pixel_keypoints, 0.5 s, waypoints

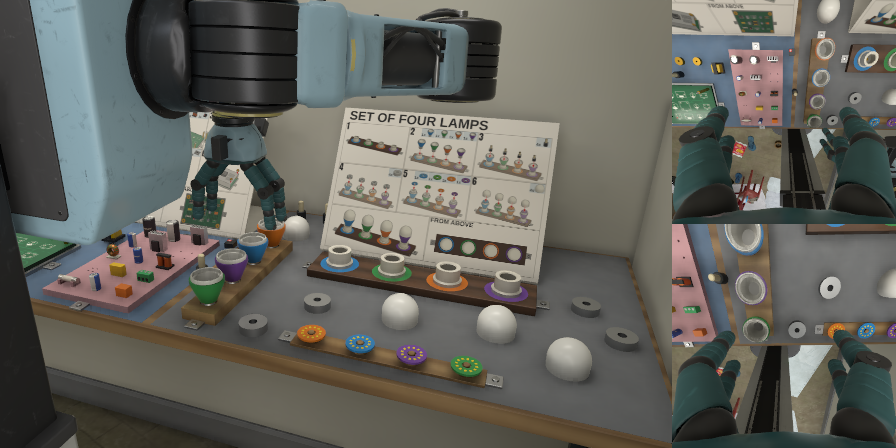R -145 -19 820, -1 93 37, 94 13 -31, 103, tips 19 -59 132, 19 60 132, -19 60 132, -19 -60 132. L -265 -219 922, -1 93 37, 94 13 -30, 112, tips 19 66 131, 19 -66 131, -19 -66 131, -19 66 131. Base. Camera 469, 1 -93 -38

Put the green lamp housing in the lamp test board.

R363431536345534527393547543t500518499i500480500m500480500r500520500 L336192501377308501310301501 B500500500
